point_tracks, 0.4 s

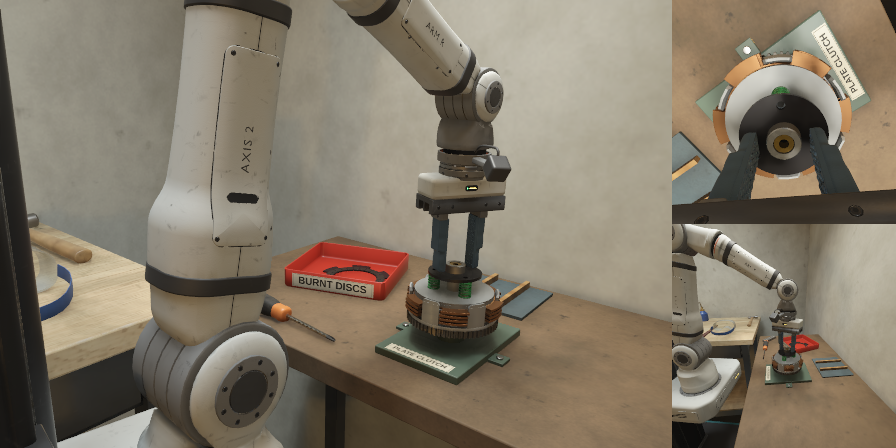R 166 50 796, -2 96 27, -94 7 -33, 41. Camera 384, 2 -96 -26
0: (461.6, 173.7, 0.764)
1: (473.4, 256.9, 0.806)
2: (435.4, 260.7, 0.786)

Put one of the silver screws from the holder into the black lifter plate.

0: (461.5, 160.3, 0.760)
1: (473.3, 244.6, 0.802)
2: (435.2, 248.2, 0.782)
